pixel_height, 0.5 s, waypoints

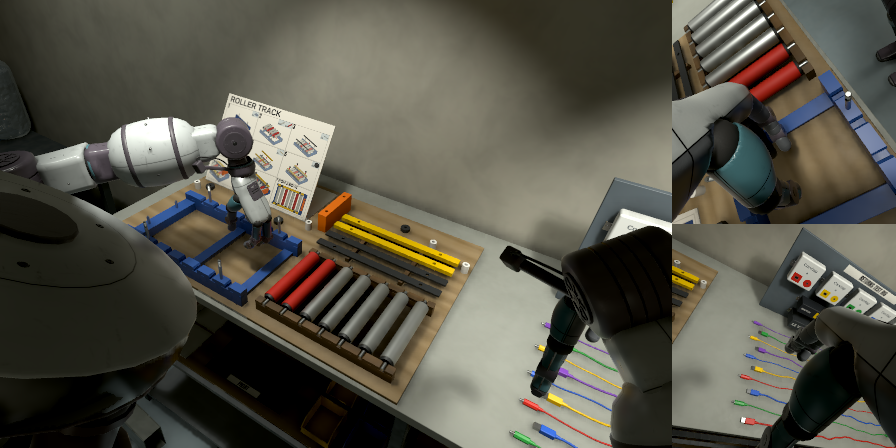R 341 475 376, 0 100 0, 72 0 70, 119, tips 21 -14 152, 30 130 154, 6 130 155. L -202 683 876, -34 92 21, -78 -40 48, 41, tips 21 -27 153, 30 -89 154, 6 -89 154. Base. Camera 795, 3 59 81, 100 -6 0

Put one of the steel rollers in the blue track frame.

R563352320500500500500t500500500 L304260116500500500501t500500499i500499500m500500500 B500500500
